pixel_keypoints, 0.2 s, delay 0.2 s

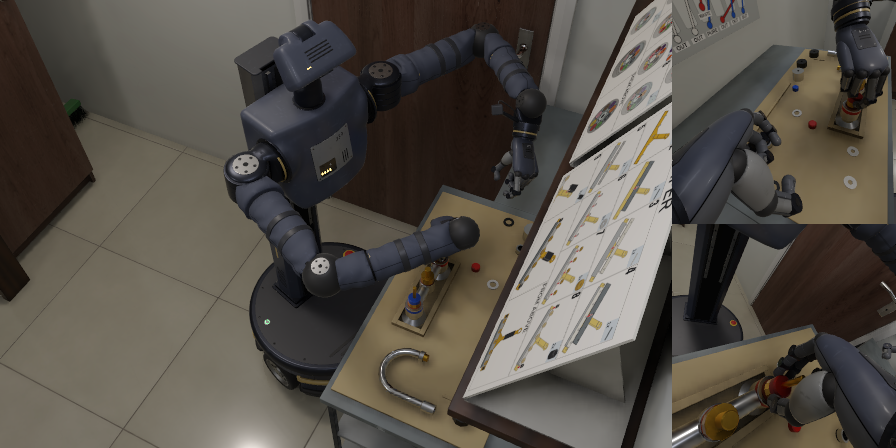R 253 65 1807, 7 63 78, -16 -76 63, 22, tips 16 28 124, 24 63 125, 6 65 125, -10 40 64, -21 39 58. L 410 -89 1864, -42 67 61, -26 -74 62, 25, tips 16 -19 106, 16 -75 108, 6 -43 74, -10 -40 66, -21 -39 59. Base. Camera 1556, -7 -63 -77

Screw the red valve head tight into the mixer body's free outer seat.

R604492500599543504605533496t500519494i499492498m500493498r500500496l501500496 L688394500656434501666456499t500500500i500500500m500500499r500500499l500500500 B500500500
